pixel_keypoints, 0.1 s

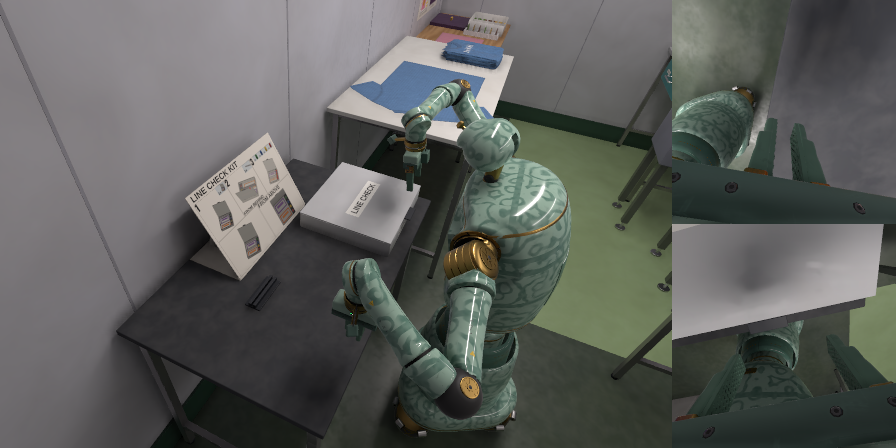R 264 -149 1368, 8 79 61, 41 -58 70, 88. L 45 271 1000, -5 75 66, -91 -31 28, 16. Base. Camera 1765, 6 -75 -66

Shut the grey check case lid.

done
